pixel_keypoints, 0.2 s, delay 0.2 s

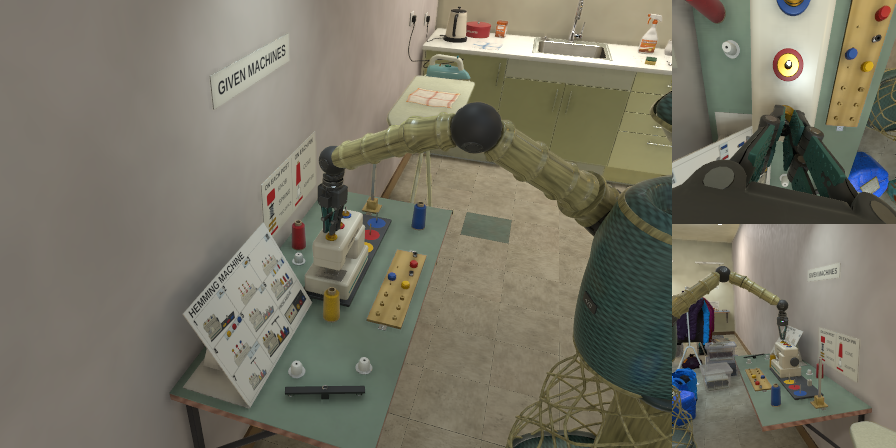R -13 7 1719, -3 84 54, 85 30 -43, 10. Base. Camera 1933, 2 -84 -54

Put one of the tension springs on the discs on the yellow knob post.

R495454500492501499497504501 B500500500
